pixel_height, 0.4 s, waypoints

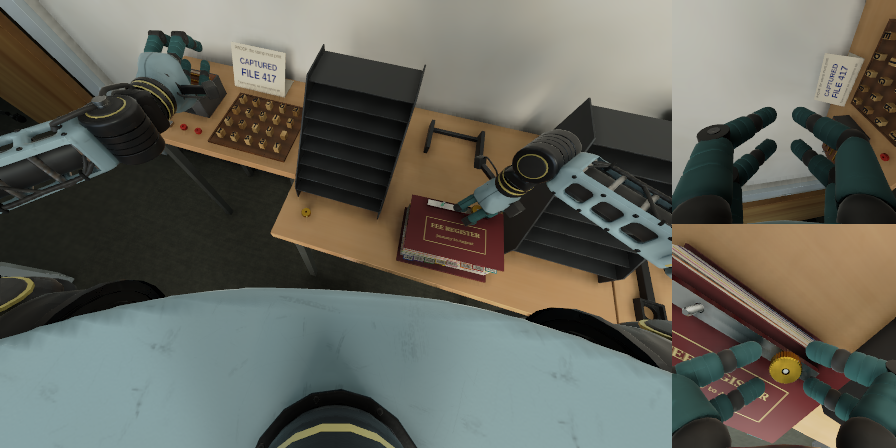R 343 536 254, 0 100 0, 93 -1 38, 33, tips 19 -25 110, 19 25 109, -19 25 109, -19 -25 109. L -269 283 457, 6 17 98, -1 98 -17, 13, tips 19 15 131, 19 -15 131, -19 -15 131, -19 15 131. Base. Head 4 67. Camera 616, 0 92 39, 100 0 0

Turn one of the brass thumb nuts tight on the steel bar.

R479214080500389500499t500499500i500500500m500500500r500500500 L189056333500500500499t500499500i500500500m500501500r500500500 B500500500
